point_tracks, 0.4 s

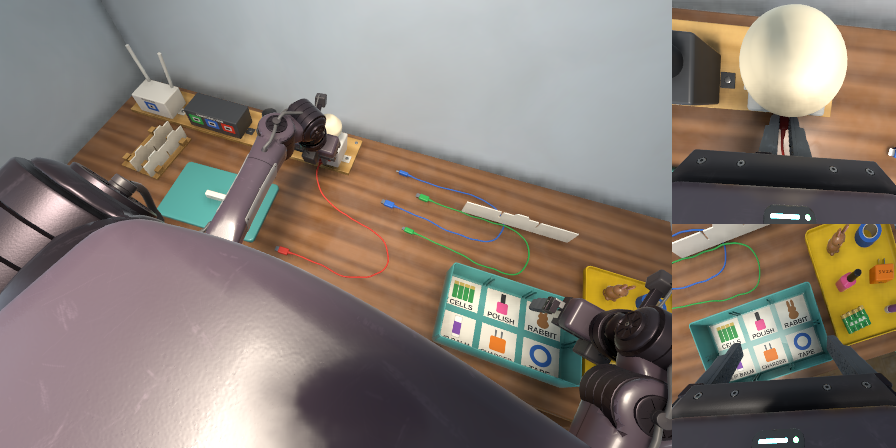R 402 173 565, 19 19 96, 83 50 -26, 110. L -39 -174 878, 11 18 98, 94 31 -16, 12. Base. Head 34 62. Camera 748, 0 -47 -88
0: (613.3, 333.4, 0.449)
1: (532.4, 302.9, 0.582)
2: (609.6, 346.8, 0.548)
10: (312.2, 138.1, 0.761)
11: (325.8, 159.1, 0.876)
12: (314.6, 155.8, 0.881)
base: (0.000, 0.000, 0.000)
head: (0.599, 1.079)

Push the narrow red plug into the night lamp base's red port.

0: (612.7, 332.1, 0.451)
1: (532.1, 302.0, 0.583)
2: (609.1, 345.7, 0.549)
10: (312.0, 138.0, 0.762)
11: (324.0, 157.4, 0.878)
12: (317.0, 155.4, 0.881)
base: (0.000, 0.000, -0.001)
head: (0.597, 1.079)
